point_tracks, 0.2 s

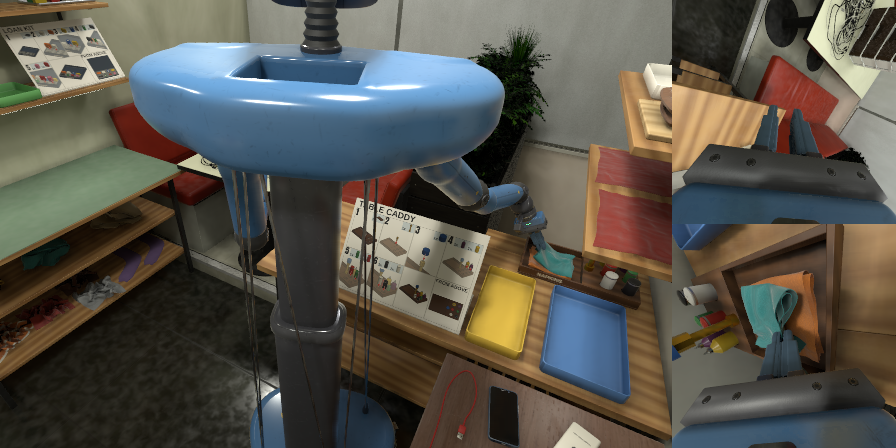R 734 78 1425, 50 84 22, -72 26 64, 3. L -232 -211 1453, 8 31 95, 14 -94 30, 20. Base. Camera 915, 2 -83 -56
0: (526.9, 216.7, 1.398)
1: (543.5, 244.1, 1.418)
2: (536.8, 245.5, 1.432)
10: (263.4, 149.3, 1.339)
11: (272.6, 160.3, 1.459)
12: (270.5, 170.2, 1.447)
base: (0.000, 0.000, 0.000)

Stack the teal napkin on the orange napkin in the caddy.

0: (522.3, 219.8, 1.407)
1: (539.2, 246.8, 1.426)
2: (533.5, 248.1, 1.439)
10: (263.4, 149.3, 1.339)
11: (272.6, 160.3, 1.459)
12: (270.6, 170.2, 1.447)
